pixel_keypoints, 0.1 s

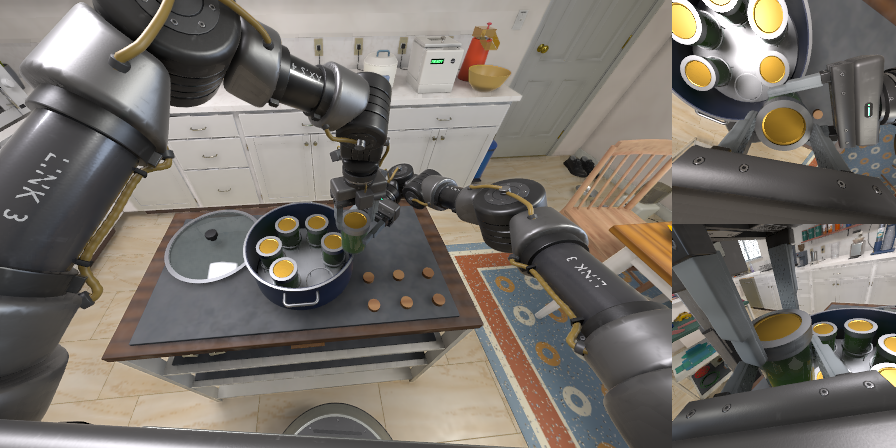R 47 18 620, -67 67 -33, -73 -51 46, 69. L 47 -10 589, 0 67 74, 95 -23 21, 72. Camera 685, 0 -68 -73

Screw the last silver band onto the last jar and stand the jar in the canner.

R545463499536527489501494503 L522432499535488495502498501
